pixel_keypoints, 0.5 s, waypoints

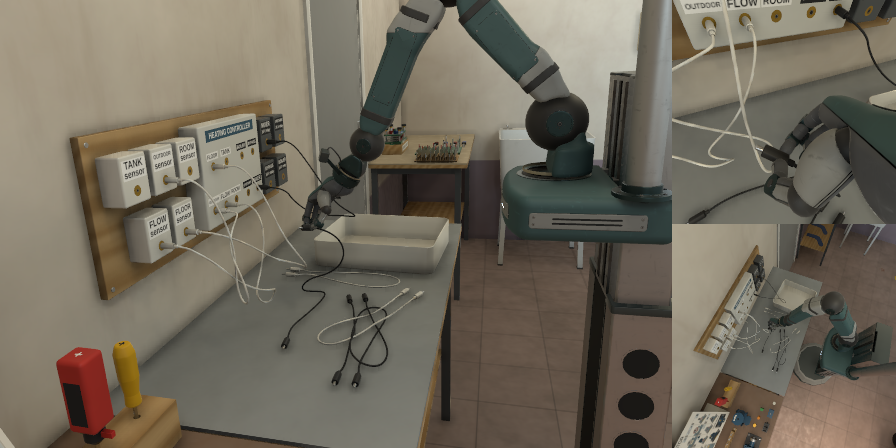R -59 18 1216, -29 94 -18, -46 3 89, 2, tips 18 34 106, 18 57 108, 6 45 63. Base. Camera 566, -5 -96 -28

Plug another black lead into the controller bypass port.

R504365581480424590480427585t501507497i501493497m500500500 B500500500
